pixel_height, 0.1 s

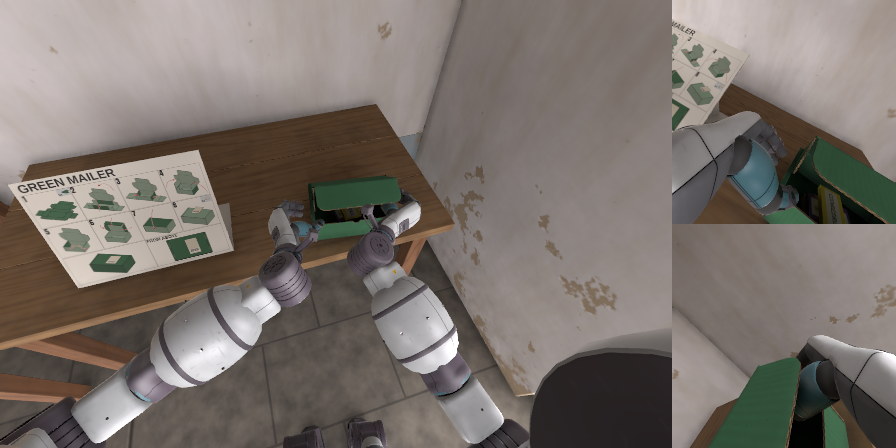R 164 622 537, -12 35 93, 99 -1 13, 0, tips 26 51 152, 31 68 156, 5 68 154. L -75 620 459, 48 56 67, 78 6 -62, 50, tips 21 -23 154, 29 -95 152, 6 -91 155. Base. Camera 743, 0 82 57, 100 0 0

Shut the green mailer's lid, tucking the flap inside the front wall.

R392194118499500500500t502533483i497472487m502488494 L298215148495508506518t500512500i501493502m500488500 B500500500
